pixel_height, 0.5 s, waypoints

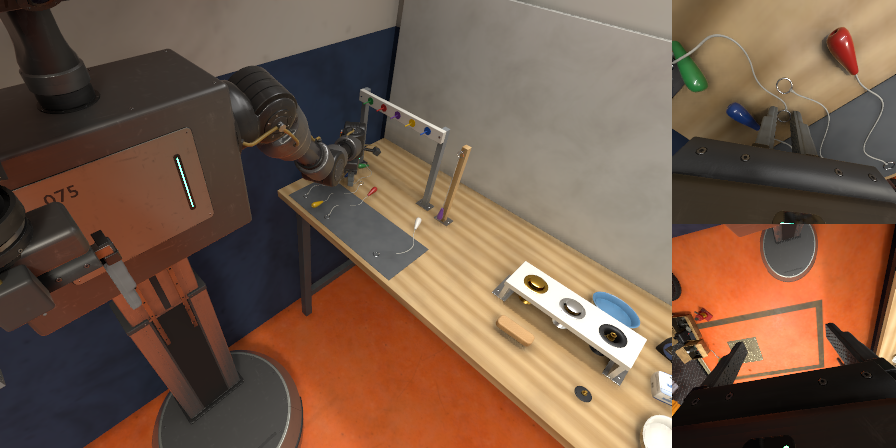R -244 325 172, 0 100 0, 72 0 69, 110. L 87 873 1103, 0 100 0, -16 0 -99, 20. Base. Camera 883, 2 71 71, 100 -3 0

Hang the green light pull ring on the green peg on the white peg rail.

R065331558 L350180010500500500496 B500500500
